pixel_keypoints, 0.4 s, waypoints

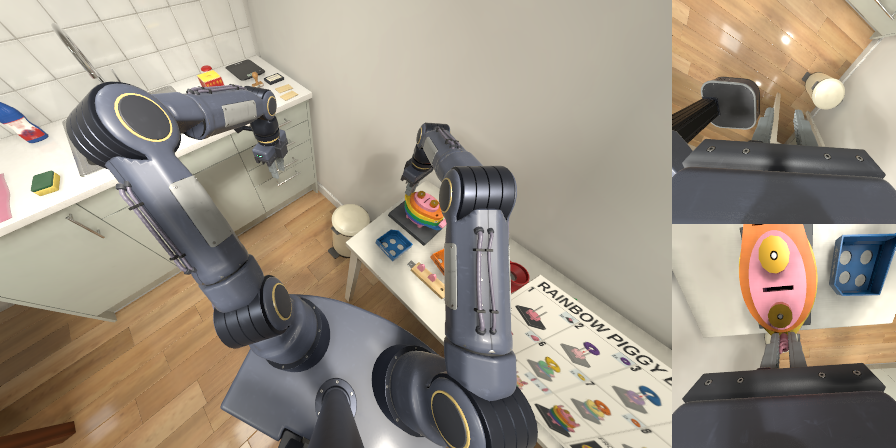R 268 -121 804, 0 53 85, -76 55 -34, 12. L -189 -174 735, 0 53 85, 37 -79 50, 29. Base. Camera 749, 0 -53 -85

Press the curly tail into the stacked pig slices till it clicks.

R582413506575448503571453508 L433373500445412500438427499 B500500500
